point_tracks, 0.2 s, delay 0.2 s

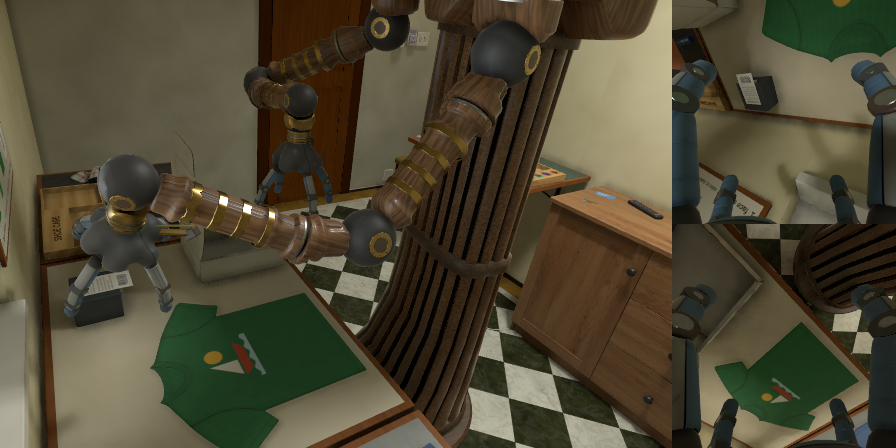R -114 -57 1241, -10 88 47, 51 45 -73, 195, tips 0 -110 179, 109 0 179, 0 109 179, -109 0 179. L -411 86 862, -40 52 76, 77 63 -3, 195, tips 0 110 179, 110 0 179, 0 -110 179, -110 0 179. Base. Camera 1568, 9 -88 -47
0: (296.2, 161.3, 1.185)
1: (277.5, 187.2, 1.320)
2: (312.4, 219.4, 1.162)
3: (0.000, -0.110, 0.179)
4: (0.109, 0.000, 0.179)
5: (0.000, 0.109, 0.179)
6: (-0.109, 0.000, 0.179)
10: (123.8, 236.9, 0.772)
11: (164.0, 303.5, 0.860)
12: (78.8, 232.3, 0.865)
13: (0.000, 0.110, 0.179)
14: (0.110, 0.000, 0.179)
15: (0.000, -0.110, 0.179)
16: (-0.110, 0.000, 0.179)
base: (0.000, 0.000, 0.000)

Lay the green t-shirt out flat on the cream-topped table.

0: (296.2, 161.3, 1.185)
1: (277.5, 187.1, 1.320)
2: (312.3, 219.3, 1.162)
10: (120.5, 216.3, 0.801)
11: (154.0, 291.6, 0.865)
12: (87.4, 217.1, 0.910)
